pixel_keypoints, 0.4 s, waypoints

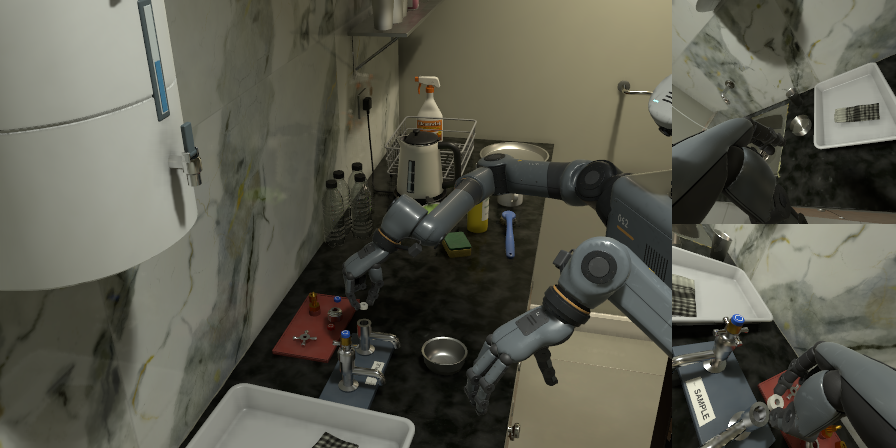R 61 172 1591, 5 89 45, -98 13 -16, 5, tips 17 32 124, 25 62 125, 6 44 66, -13 41 59. L 255 232 1021, 5 89 46, 98 -13 15, 96, tips 17 13 122, 29 -106 123, 6 -107 125, -18 -107 121. Base. Camera 1895, -5 -89 -46

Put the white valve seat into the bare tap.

R524549502530616502521619503t501505499i499494498m500500501r500500500 L679635500 B500500500
